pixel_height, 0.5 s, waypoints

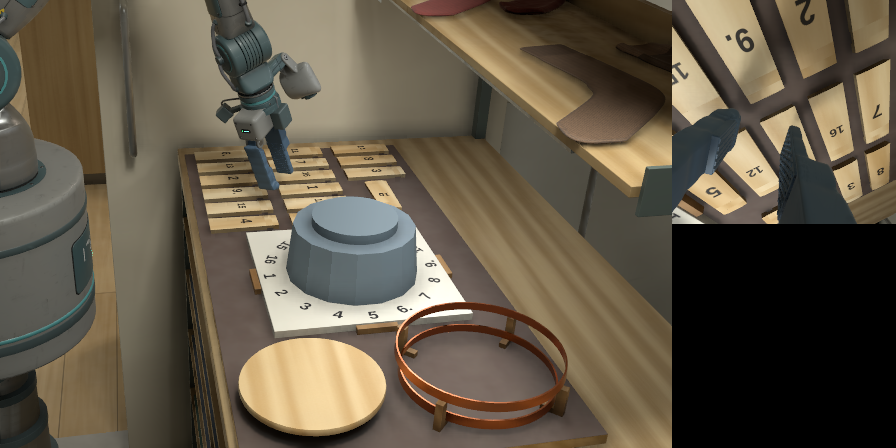R -69 633 1426, 27 94 20, 42 -30 86, 40. Base. Camera 701, 2 46 89, 100 -5 0

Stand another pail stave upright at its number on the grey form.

R251165068506448540500
